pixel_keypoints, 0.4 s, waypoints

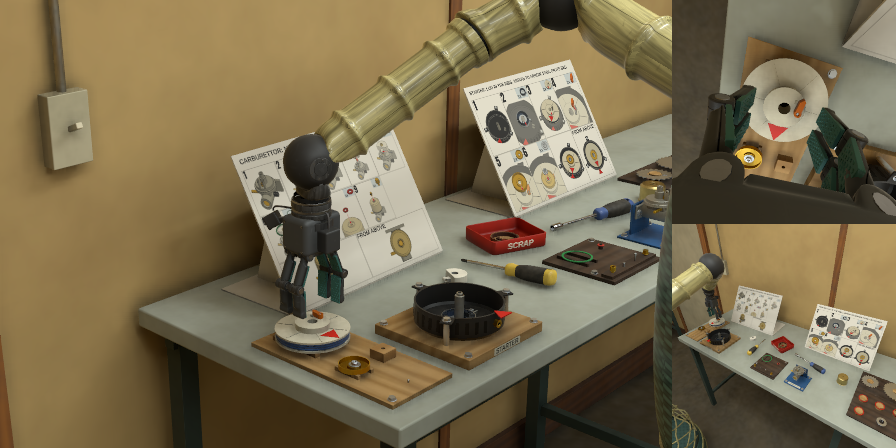R -39 121 1814, 0 94 34, 70 -25 67, 73. Camera 809, -1 -94 -34

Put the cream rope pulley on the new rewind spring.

R475534507
